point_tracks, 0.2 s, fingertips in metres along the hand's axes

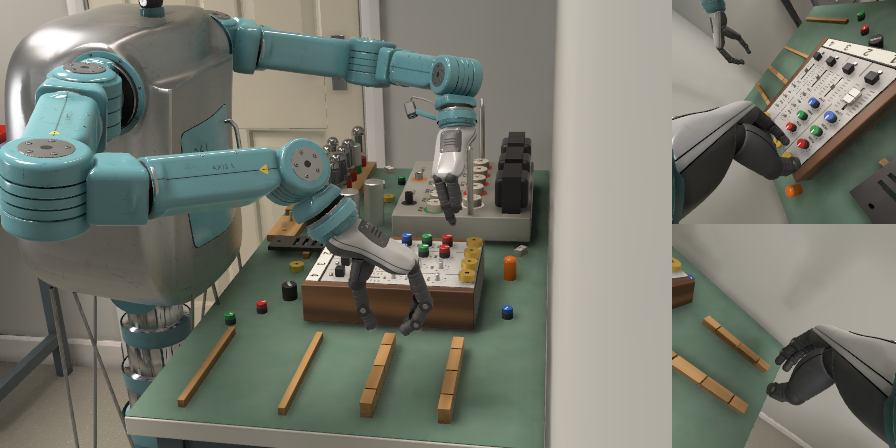R 66 119 1105, 5 93 36, 97 4 -23, 30, tips 15 24 124, 24 69 126, 6 69 125. L 194 -20 1469, 18 87 45, 24 -49 84, 13, tips 15 -27 124, 15 -66 125, 7 -44 74. Base. Camera 643, -6 -93 -36
0: (384.9, 229.3, 1.061)
1: (368.4, 318.0, 1.110)
2: (408.0, 320.5, 1.099)
3 thumb: (0.015, 0.024, 0.124)
4 index: (0.024, 0.069, 0.126)
5 middle: (0.006, 0.069, 0.125)
10: (443.1, 144.4, 1.414)
11: (453.7, 206.1, 1.483)
12: (451.2, 215.6, 1.455)
13 thumb: (0.015, -0.027, 0.124)
14 index: (0.015, -0.066, 0.125)
15 middle: (0.007, -0.044, 0.074)
base: (0.000, 0.000, 0.000)

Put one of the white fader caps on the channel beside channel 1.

0: (385.1, 229.8, 1.061)
1: (368.5, 318.4, 1.110)
2: (408.1, 320.9, 1.099)
4 index: (0.024, 0.070, 0.126)
5 middle: (0.007, 0.069, 0.125)
10: (455.2, 147.0, 1.438)
11: (466.9, 206.9, 1.507)
12: (469.9, 215.8, 1.477)
14 index: (0.015, -0.067, 0.126)
15 middle: (0.006, -0.044, 0.074)
